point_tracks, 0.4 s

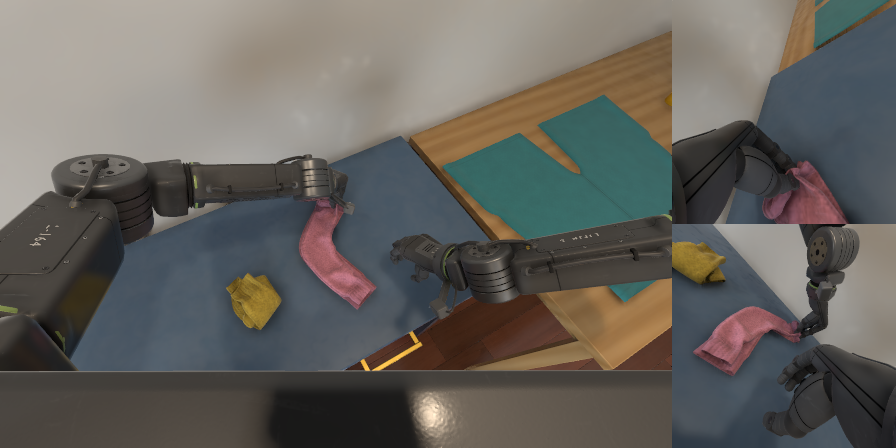R 140 88 627, -4 47 88, -63 -70 34, 34, tips 13 16 105, 18 63 105, 4 63 105, -10 63 102, -23 65 92. L -1 -54 750, -5 52 85, -43 76 -49, 2, tips 12 -30 106, 18 -45 106, 3 -45 106, -11 -40 102, -24 -43 92. Base. Head 0 60. Camera 777, 0 -50 -87
0: (422.2, 242.4, 0.521)
1: (414.8, 277.5, 0.618)
2: (395.6, 257.3, 0.636)
3: (0.013, 0.016, 0.105)
4: (0.018, 0.063, 0.105)
5: (0.004, 0.063, 0.105)
6: (-0.010, 0.063, 0.102)
7: (-0.023, 0.065, 0.092)
10: (337.4, 166.4, 0.647)
11: (332.7, 203.8, 0.744)
12: (336.7, 197.0, 0.755)
13: (0.012, -0.030, 0.106)
14: (0.018, -0.045, 0.106)
15: (0.003, -0.045, 0.106)
16: (-0.011, -0.040, 0.102)
17: (-0.024, -0.043, 0.092)
base: (0.000, 0.000, 0.000)
head: (-0.002, 1.049)

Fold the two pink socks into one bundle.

0: (422.2, 242.6, 0.520)
1: (414.8, 277.7, 0.617)
2: (395.6, 257.4, 0.636)
3: (0.013, 0.015, 0.104)
4: (0.018, 0.064, 0.105)
7: (-0.024, 0.064, 0.092)
10: (336.9, 190.4, 0.568)
11: (332.3, 213.3, 0.682)
12: (336.3, 205.3, 0.686)
13: (0.013, -0.048, 0.100)
14: (0.017, -0.033, 0.102)
15: (0.004, -0.037, 0.103)
16: (-0.011, -0.039, 0.102)
17: (-0.023, -0.040, 0.092)
